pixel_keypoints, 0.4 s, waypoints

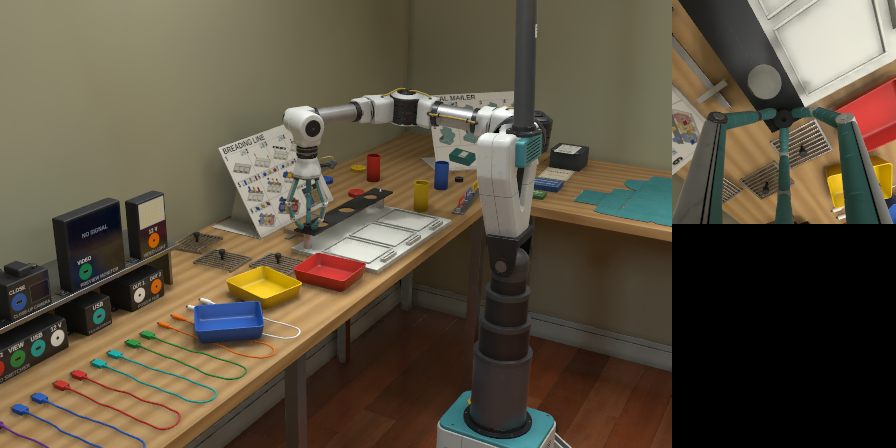R -82 1 2401, 0 93 36, -5 35 -93, 25, tips 0 -20 198, 17 10 199, -16 9 198. Base. Camera 1794, 0 -93 -35

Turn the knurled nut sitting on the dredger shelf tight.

R470440500474497496467501504t500499500i501500500m500501500 B500500500
